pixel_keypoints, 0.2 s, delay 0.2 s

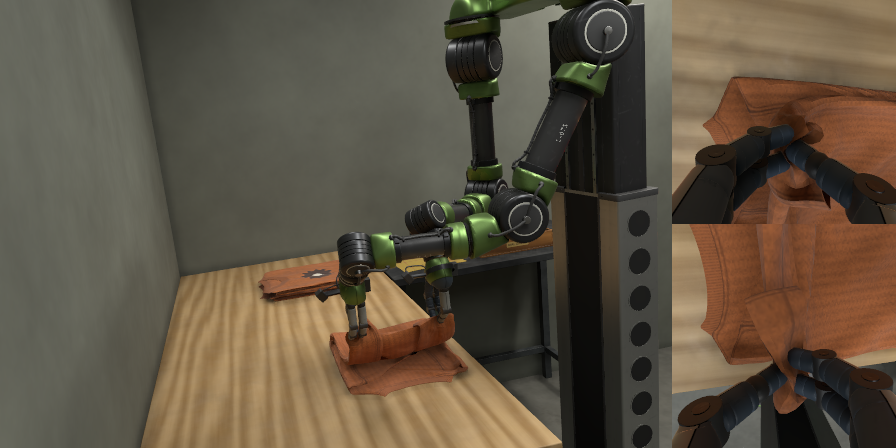R 246 220 1399, 9 94 33, -22 -31 93, 0, tips 0 -5 144, 12 11 146, -12 12 146. L 46 252 1363, 9 94 33, -21 -31 93, 0, tips 0 10 144, 12 -1 146, -12 -1 145. Base. Camera 646, -12 -97 -20

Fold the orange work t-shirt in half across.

R590527528595599521591593525t500529480i500475487m500475488 L507548529511616523513622523t500470481i500526483m500523486 B500500500
